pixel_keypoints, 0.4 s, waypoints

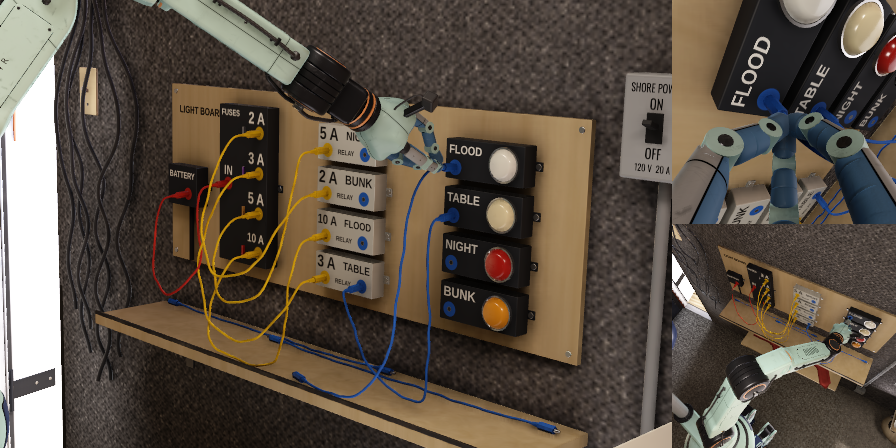R 147 -97 1668, 69 40 60, -41 90 -13, 0, tips 0 -2 147, 4 6 149, -7 4 148. Base. Camera 583, 2 -98 -18

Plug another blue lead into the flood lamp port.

R540352498604365501581446495t500540463i456471440m546474441 B500500500
